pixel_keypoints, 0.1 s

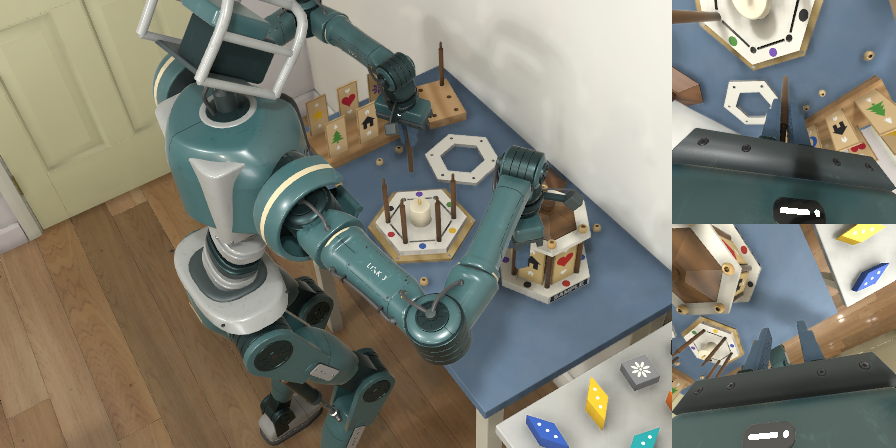R 320 49 1482, 12 66 74, 14 73 -67, 36. L 159 -187 1833, 19 54 82, -86 -31 41, 10. Base. Camera 1413, -12 -66 -74

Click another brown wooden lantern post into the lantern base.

R682471500 L558339488561391487570396489 B500500500
